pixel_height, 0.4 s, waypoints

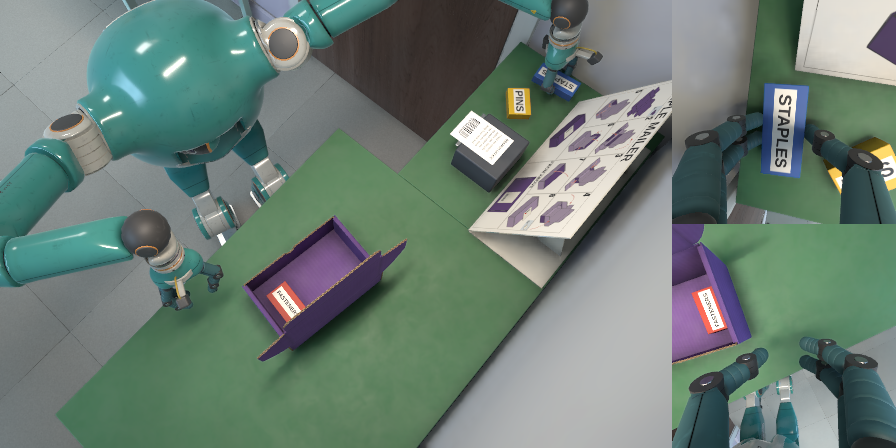R -301 1023 217, 9 98 -19, -91 0 -41, 34, tips 0 -26 146, 12 25 146, -12 25 147. L 470 1130 735, 23 97 -4, -58 10 -81, 41, tips 0 29 145, 12 -29 146, -12 -29 146. Base. Camera 1159, -4 95 32, 100 4 0

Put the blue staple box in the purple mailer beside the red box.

R197292136500500500501t500500500i500500500m500500500 L563067073500500500485t500494499i500504499m500504499 B500500500
